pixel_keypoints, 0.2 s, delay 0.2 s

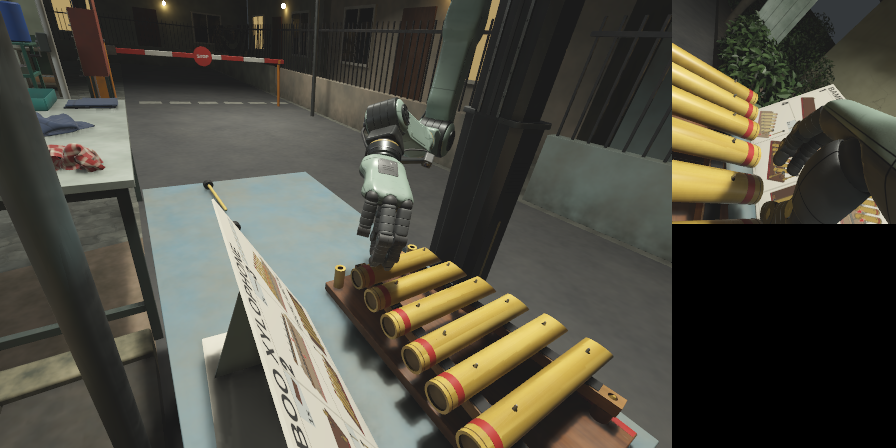R 73 48 547, -22 96 19, 4 21 -98, 42, tips 20 25 149, 31 87 150, 8 87 149, -13 49 80. Base. Camera 463, 9 -88 -48

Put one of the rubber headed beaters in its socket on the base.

R509426616496512607488521630t500500500i500500500m500500500r500500500 B500500500
